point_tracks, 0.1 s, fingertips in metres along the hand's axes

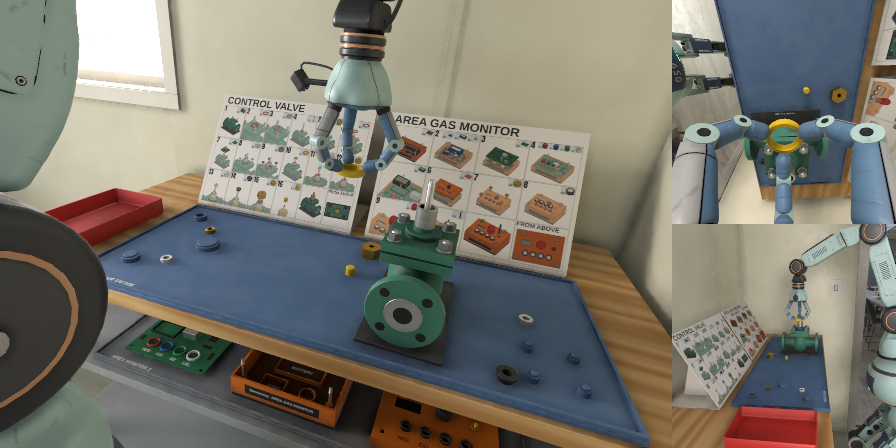R 22 -81 553, -8 91 41, 79 -20 57, 35, tips 0 -25 133, 22 13 133, -22 13 132. Base. Camera 1238, 6 -91 -41
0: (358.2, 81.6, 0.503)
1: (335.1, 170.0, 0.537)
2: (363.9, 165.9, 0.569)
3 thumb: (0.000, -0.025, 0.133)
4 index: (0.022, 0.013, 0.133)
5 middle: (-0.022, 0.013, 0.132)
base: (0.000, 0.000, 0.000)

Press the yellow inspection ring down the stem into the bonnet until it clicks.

0: (396.9, 69.3, 0.482)
1: (375.1, 161.9, 0.519)
2: (395.1, 158.9, 0.543)
3 thumb: (0.000, -0.021, 0.130)
4 index: (0.016, 0.008, 0.129)
5 middle: (-0.015, 0.009, 0.129)
